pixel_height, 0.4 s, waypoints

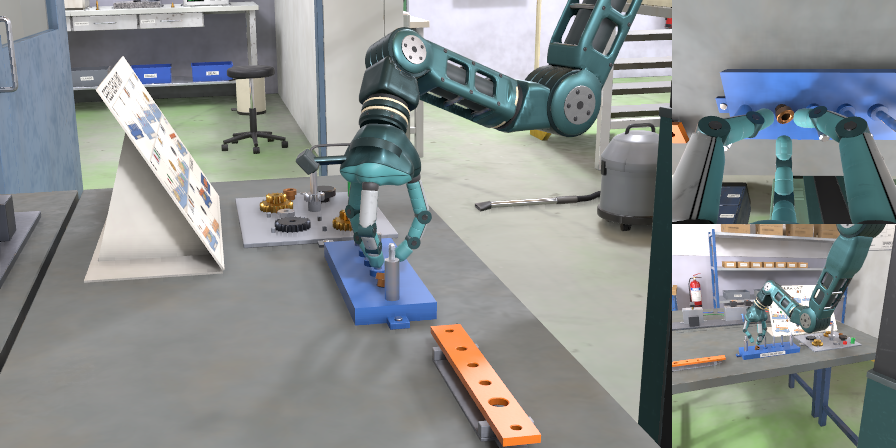R 50 362 1123, 0 100 -1, 37 0 93, 26, tips 0 -21 152, 18 10 152, -19 11 152. Camera 429, -1 28 96, 100 2 0

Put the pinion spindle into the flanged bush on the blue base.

R368191126492515516501t500499500i501501501m500500500
